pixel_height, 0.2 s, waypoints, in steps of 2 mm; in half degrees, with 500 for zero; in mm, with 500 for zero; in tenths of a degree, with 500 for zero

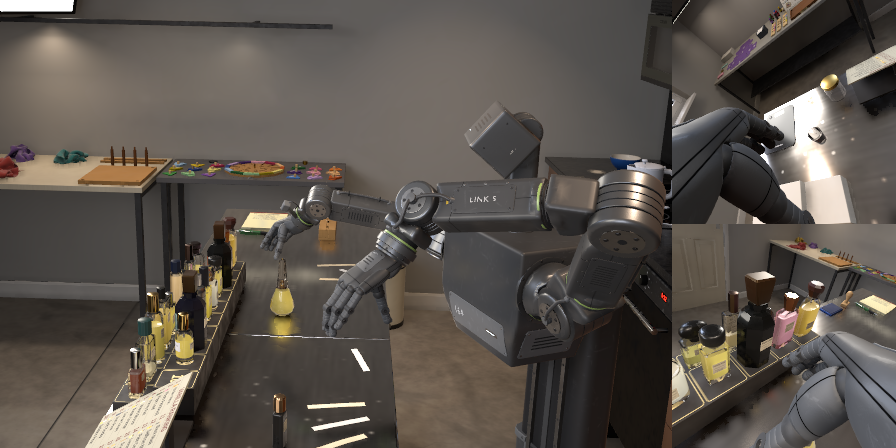R -157 683 2087, -44 88 -19, -41 -1 91, 80, tips 12 -7 104, 18 86 105, 3 86 105, -10 87 102, -23 86 87. L 45 502 1192, 0 100 0, 93 0 38, 81, tips 13 10 103, 18 -89 104, 3 -89 105, -11 -90 102, -24 -88 86. Base. Camera 1810, 1 28 96, 100 -2 0

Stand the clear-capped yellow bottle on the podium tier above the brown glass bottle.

R280249558498508501499t500501500i500500500m500499500r500500500l500499500 L357321654500500500500 B500500500
